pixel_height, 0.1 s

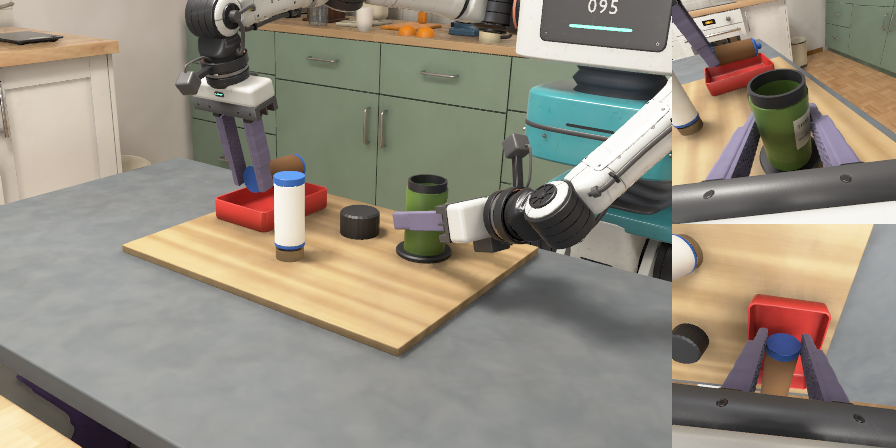R -125 348 1122, 16 97 20, -79 0 62, 42. L 125 366 1012, -51 31 80, 85 0 53, 57. Base. Camera 431, 0 35 94, 100 -1 0

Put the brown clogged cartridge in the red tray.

R251184074501500500490 L419215064500500500490 B500500500
